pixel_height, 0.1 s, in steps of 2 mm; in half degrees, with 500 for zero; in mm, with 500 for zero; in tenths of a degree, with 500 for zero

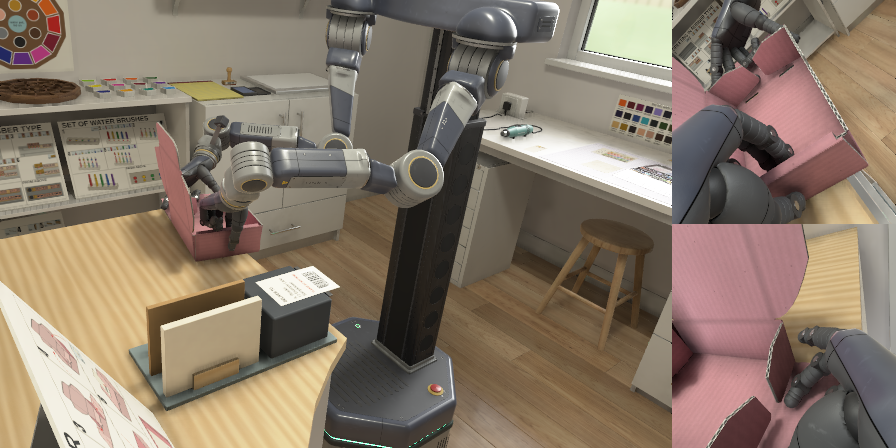R -253 546 1166, 45 58 -68, -83 -1 -56, 96, tips 13 -18 121, 20 129 111, 5 64 125, -9 33 68, -19 34 63. L -158 534 990, -3 100 4, 51 5 -86, 14, tips 15 -35 125, 24 -63 126, 6 -64 126, -10 -40 65, -21 -39 59. Base. Camera 1389, 5 43 90, 99 -10 0

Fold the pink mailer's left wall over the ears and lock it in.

R200208418501499498499t500500500i500500500m496505503r499500499l501501501 L228240427500500500496t500495499i500501500m500499500r500500501l499500500 B500500500
